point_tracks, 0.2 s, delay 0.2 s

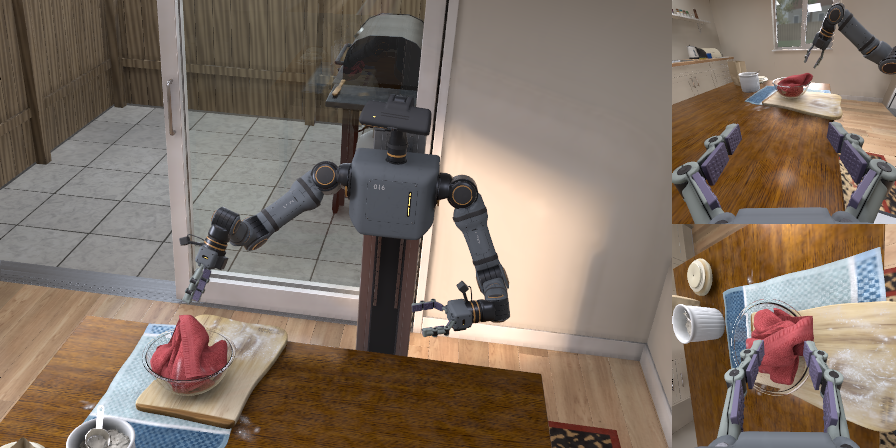R -399 200 2082, -41 91 8, 19 0 98, 53. L 222 263 2043, -99 13 -11, -16 -46 87, 106. Camera 1376, 4 -89 -46
0: (209.2, 255.6, 2.073)
1: (187.0, 295.8, 2.046)
2: (197.0, 293.4, 2.118)
10: (458.4, 312.9, 2.056)
11: (410.4, 306.2, 2.098)
12: (421.9, 332.5, 1.988)

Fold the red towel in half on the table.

0: (210.5, 248.1, 2.024)
1: (188.4, 289.1, 1.989)
2: (195.7, 287.5, 2.062)
10: (458.4, 312.9, 2.056)
11: (410.4, 306.2, 2.098)
12: (421.9, 332.6, 1.988)
